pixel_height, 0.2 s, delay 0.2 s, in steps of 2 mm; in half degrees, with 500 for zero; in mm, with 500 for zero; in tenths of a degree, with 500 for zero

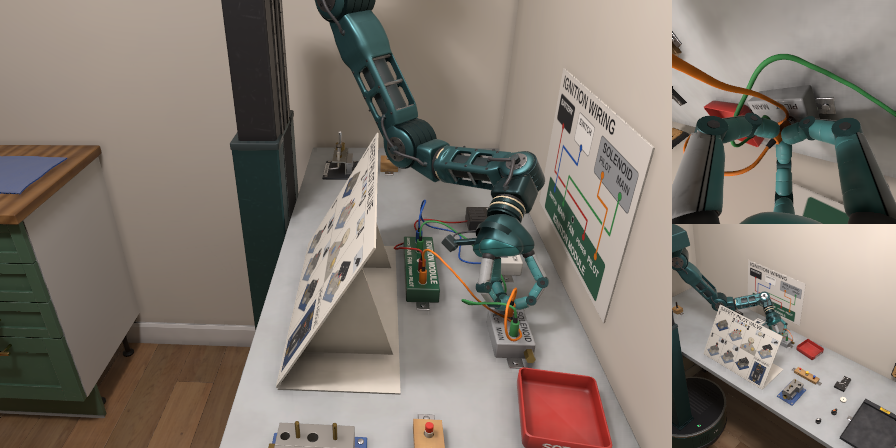R 277 590 721, 6 85 -53, 81 26 52, 8, tips 0 -15 136, 6 3 132, -13 8 137. Base. Camera 1490, -1 50 87, 100 3 0

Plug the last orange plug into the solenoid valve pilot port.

R507307450527491504492t500504498i501501502m506496496 B500500500
